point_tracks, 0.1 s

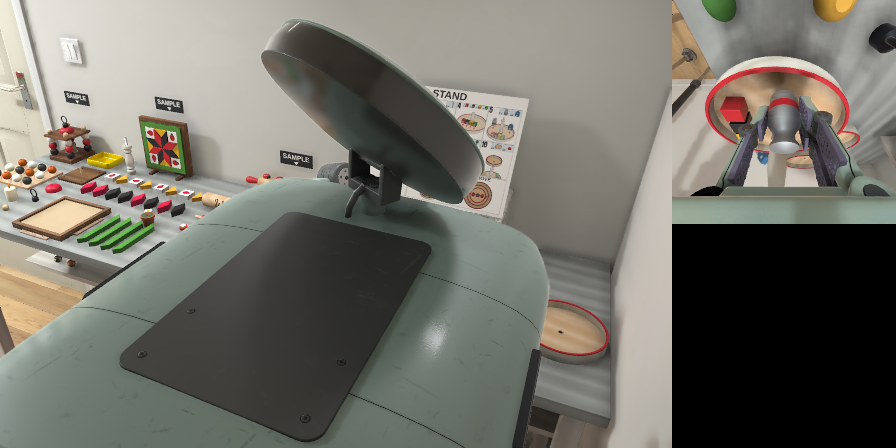R 90 116 1259, 36 88 30, 42 -44 79, 37. Base. Camera 816, 1 -87 -49
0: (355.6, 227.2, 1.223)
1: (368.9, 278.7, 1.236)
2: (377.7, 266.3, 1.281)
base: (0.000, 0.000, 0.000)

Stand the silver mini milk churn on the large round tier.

0: (355.6, 228.3, 1.224)
1: (369.2, 279.3, 1.239)
2: (377.3, 267.6, 1.281)
